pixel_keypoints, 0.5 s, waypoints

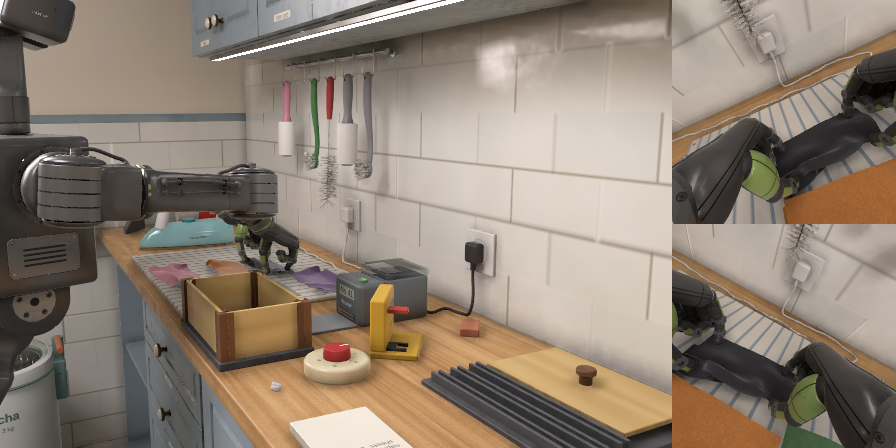R -142 106 1606, -11 91 40, 86 -11 49, 24, tips 15 20 124, 15 74 125, 6 43 74, -10 40 66, -22 39 60. L -211 87 1720, 12 99 -7, -87 7 -49, 25, tips 15 -19 124, 15 -74 125, 7 -43 74, -10 -40 66, -21 -39 60. Base. Camera 406, -1 -99 -17

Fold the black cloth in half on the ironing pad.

R445499501436567503447564499t500510499i501492500m500500494r500500495l501500495 L414484500410553499428550502t500500500i499497500m500500500l500500500 B500500500
